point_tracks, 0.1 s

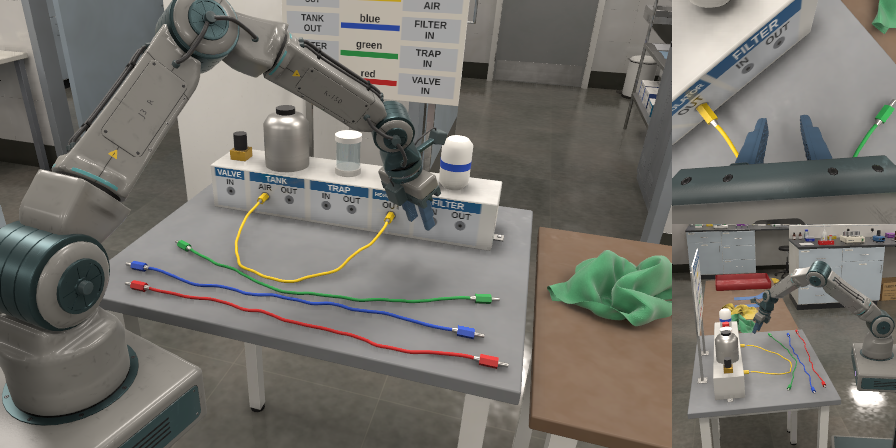R 165 -11 1120, 32 69 65, 60 38 -70, 36. Base. Camera 1450, 1 -89 -46
0: (404.6, 171.4, 1.042)
1: (409.3, 212.3, 1.139)
2: (429.7, 223.0, 1.100)
base: (0.000, 0.000, 0.000)

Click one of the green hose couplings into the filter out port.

0: (414.2, 176.5, 1.023)
1: (422.6, 218.6, 1.117)
2: (440.2, 231.0, 1.073)
